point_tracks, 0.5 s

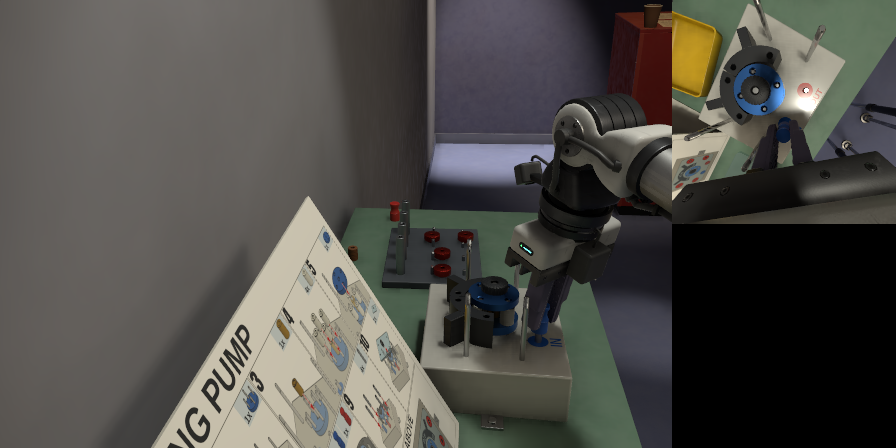R 229 99 744, -7 83 56, 85 -24 46, 17. Base. Camera 1348, -5 -91 -40
0: (568.3, 222.8, 0.677)
1: (528.3, 316.9, 0.735)
2: (551.7, 306.9, 0.752)
base: (0.000, 0.000, 0.000)

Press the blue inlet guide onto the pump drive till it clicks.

0: (567.1, 233.7, 0.682)
1: (532.9, 323.9, 0.744)
2: (545.5, 318.4, 0.753)
